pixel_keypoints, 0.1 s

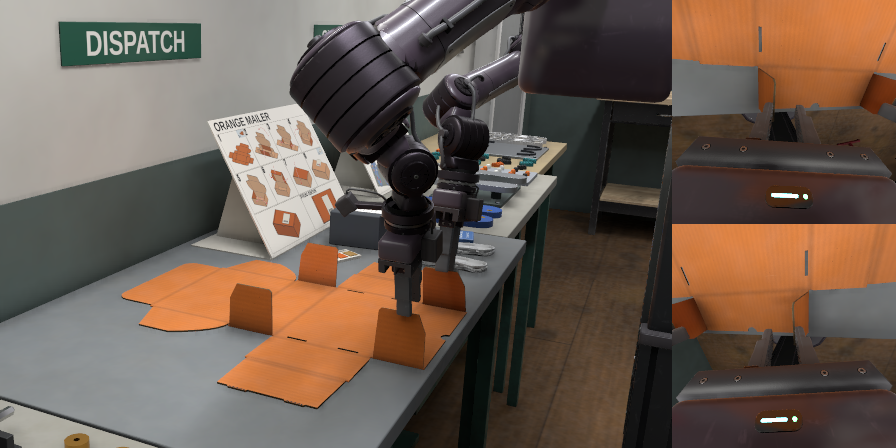R 180 65 1247, -13 99 6, 38 -1 92, 29. L 104 108 1081, 5 89 46, 40 -44 80, 29. Base. Camera 477, 4 -96 -27

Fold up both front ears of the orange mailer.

R616474505600581495606582491 L568531508578616515569644522 B500500500
